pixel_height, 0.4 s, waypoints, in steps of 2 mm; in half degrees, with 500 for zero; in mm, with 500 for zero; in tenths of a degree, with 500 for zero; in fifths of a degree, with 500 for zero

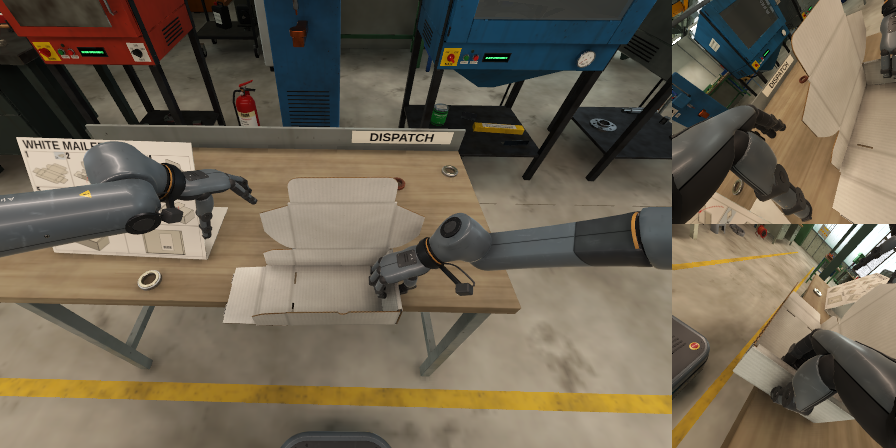R 129 627 322, -1 100 1, -100 -1 2, 17, tips 18 31 123, 25 64 124, 6 65 123, -14 65 120. L -227 463 416, 5 100 6, -60 8 -80, 96, tips 17 13 122, 29 -106 124, 6 -107 125, -18 -107 121. Base. Head 0 50. Camera 1464, 0 77 64, 100 0 0

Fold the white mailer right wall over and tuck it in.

R392289422500500529483t503526490i499487496m500495499r500499500 L228213501t500500501i500500500m500499500r500501500 B500500500
